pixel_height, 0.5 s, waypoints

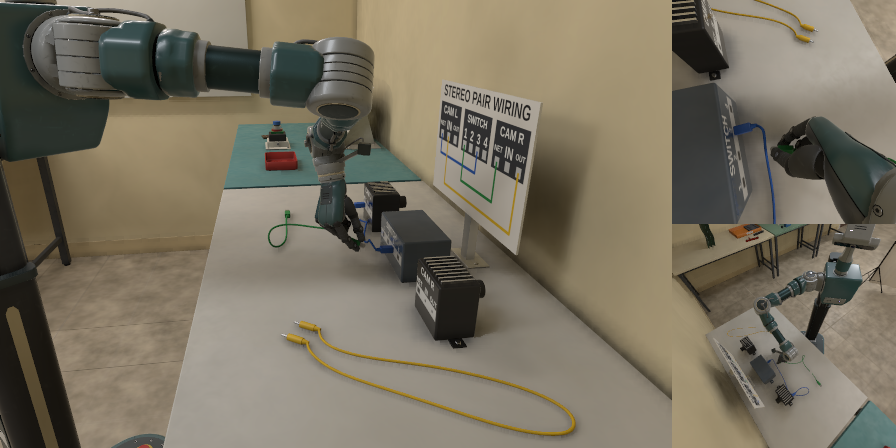R 48 412 948, 53 81 25, -43 51 -74, 0, tips 30 53 121, 22 74 128, 6 40 65, -10 38 58, -21 38 54. Base. Camera 463, 0 37 93, 100 0 0

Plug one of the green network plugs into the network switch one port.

R350239045459509509500t499509496i500487498m500500500r499500501l501500501 B500500500
